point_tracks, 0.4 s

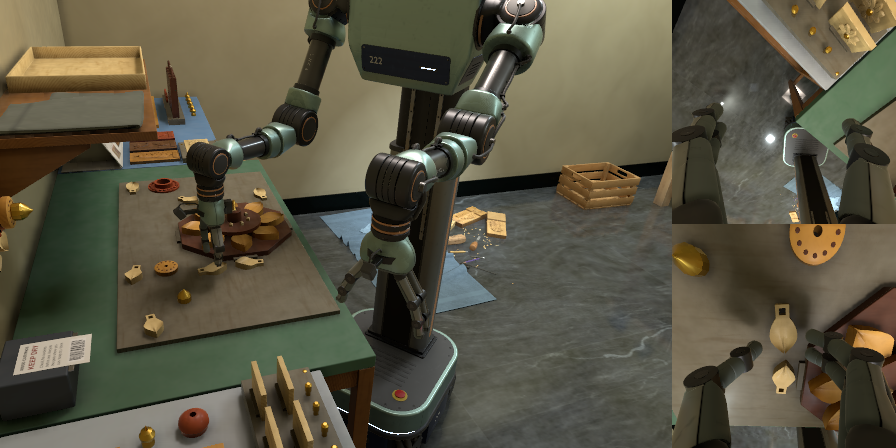R -288 68 1247, -5 88 47, -42 -45 79, 47, tips 0 -33 145, 12 32 146, -12 31 146. L 75 143 873, -5 88 47, -85 -28 44, 126, tips 0 75 145, 12 -74 147, -12 -74 147. Base. Camera 720, 5 -88 -47
0: (210.6, 206.5, 1.190)
1: (217.2, 258.9, 1.220)
2: (210.3, 244.9, 1.273)
3: (0.000, -0.033, 0.145)
4: (0.012, 0.032, 0.146)
5: (-0.012, 0.031, 0.146)
10: (387.0, 246.9, 0.817)
11: (342.1, 294.2, 0.905)
12: (420.7, 325.3, 0.841)
13: (0.000, 0.075, 0.145)
14: (0.012, -0.074, 0.147)
15: (-0.012, -0.074, 0.147)
base: (0.000, 0.000, 0.000)

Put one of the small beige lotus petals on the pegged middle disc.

0: (211.5, 211.1, 1.194)
1: (217.9, 263.2, 1.224)
2: (211.0, 249.2, 1.277)
3: (0.000, -0.032, 0.145)
5: (-0.012, 0.032, 0.146)
10: (386.6, 246.4, 0.817)
11: (341.8, 293.8, 0.905)
12: (420.3, 324.8, 0.841)
